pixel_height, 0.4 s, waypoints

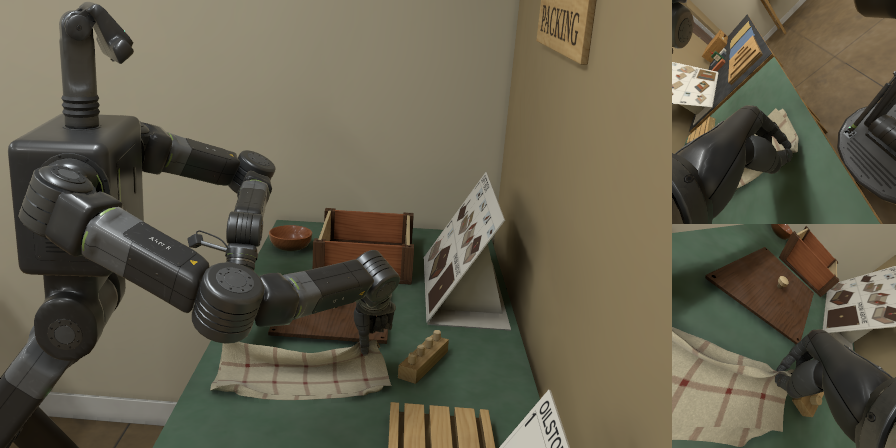R 79 708 1337, -1 100 -1, 10 1 99, 0, tips 13 37 124, 17 51 124, 7 45 63, -10 43 56, -22 41 51. L -198 707 1364, 0 100 0, 10 0 100, 0, tips 13 -39 123, 17 -52 124, 6 -45 63, -10 -43 56, -22 -42 51. Base. Camera 766, 1 32 95, 100 -3 0

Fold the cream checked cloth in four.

R364353022500500499500t503516495i502487495m500500500r499500500l500500500 L230343022t504486495i502512495m500500500r500500500l501501500 B500500500
